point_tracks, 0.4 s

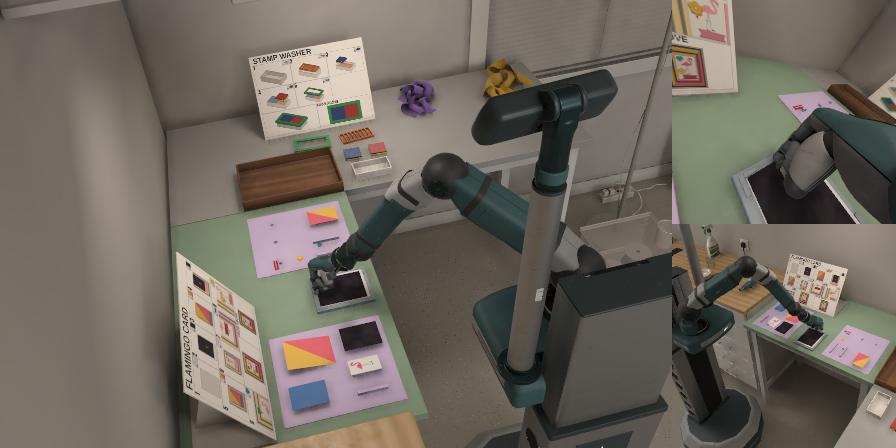R -51 185 1808, -12 85 52, -68 -45 58, 0, tips 21 44 80, 17 48 125, 6 44 75. Base. Camera 1360, -9 -74 -67
0: (321.3, 254.1, 1.746)
1: (319.0, 291.7, 1.802)
2: (314.2, 288.0, 1.814)
3: (0.021, 0.044, 0.080)
4: (0.017, 0.048, 0.125)
5: (0.006, 0.044, 0.075)
base: (0.000, 0.000, 0.000)

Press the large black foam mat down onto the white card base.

0: (323.1, 253.7, 1.747)
1: (320.9, 291.2, 1.803)
2: (316.1, 287.5, 1.815)
3: (0.021, 0.044, 0.081)
4: (0.017, 0.049, 0.125)
5: (0.006, 0.043, 0.074)
base: (0.000, 0.000, -0.001)
